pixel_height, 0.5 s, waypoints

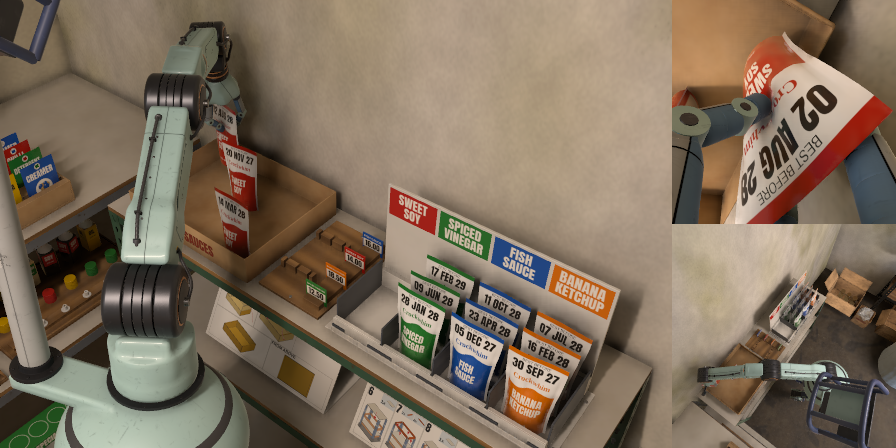R -276 989 1573, 4 98 18, 68 -16 72, 11, tips 0 -19 147, 8 4 147, -12 6 146. Base. Camera 1146, 0 64 77, 100 1 0

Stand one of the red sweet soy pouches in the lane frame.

R230089267500500500489t500507497i492495495m506497496 B500500500
